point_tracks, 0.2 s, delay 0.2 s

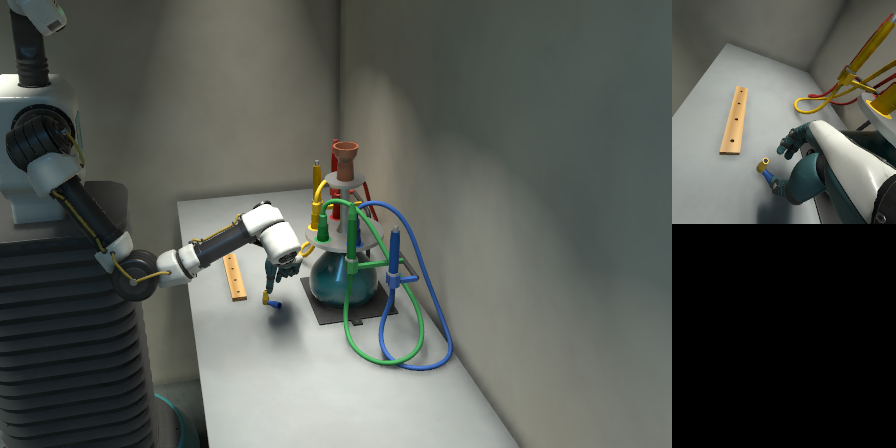R -155 142 1630, -22 81 55, 20 -51 84, 32, tips 15 23 124, 24 70 125, 6 71 125, -10 40 66, -21 39 59. Base. Camera 922, 1 -90 -44
0: (280.3, 242.4, 1.565)
1: (268.6, 287.8, 1.608)
2: (274.5, 275.2, 1.652)
3: (0.015, 0.023, 0.124)
4: (0.024, 0.070, 0.125)
5: (0.006, 0.071, 0.125)
6: (-0.010, 0.040, 0.066)
7: (-0.021, 0.039, 0.059)
base: (0.000, 0.000, 0.000)

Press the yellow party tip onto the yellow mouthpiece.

0: (283.0, 242.6, 1.585)
1: (266.0, 287.2, 1.621)
2: (273.0, 276.5, 1.666)
5: (0.007, 0.071, 0.125)
7: (-0.021, 0.040, 0.059)
